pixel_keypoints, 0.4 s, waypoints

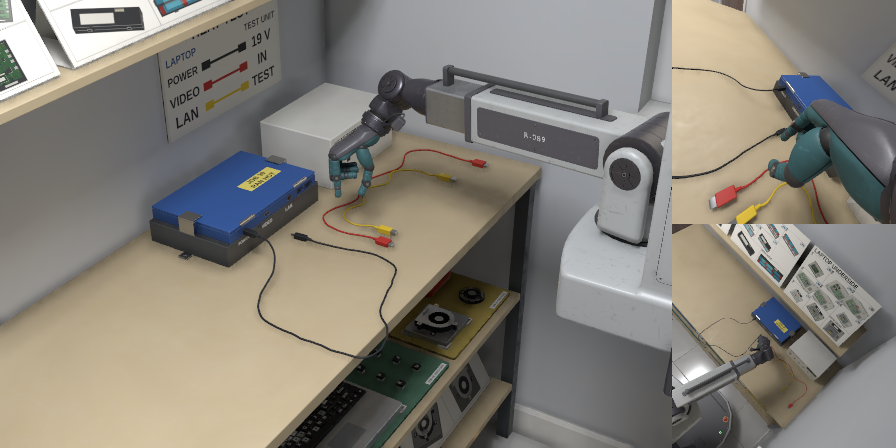R 28 -70 2012, 4 96 29, -99 7 -8, 16, tips 15 23 122, 15 72 123, 6 37 86, -9 31 78, -18 32 70. Base. Camera 1074, -2 -86 -51

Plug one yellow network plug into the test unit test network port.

R522382504532459514521464508t500500500i500500500m500500500r500500499l500500501 B500500500
